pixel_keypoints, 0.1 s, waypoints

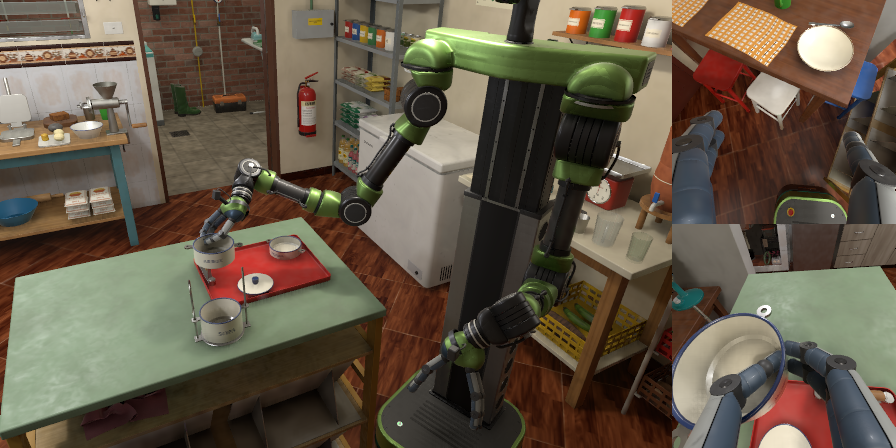R -368 45 1414, -63 76 -13, -59 -36 72, 0, tips 0 -6 145, 12 7 146, -12 9 146. L 224 371 1019, -35 94 0, -75 -28 60, 126, tips 0 75 145, 12 -74 147, -12 -74 147. Base. Camera 1814, 2 -88 -48

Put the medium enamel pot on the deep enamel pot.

R391477443370535432363530434t500531478i500476486m500471483 L626684499577740500639792500 B500501500
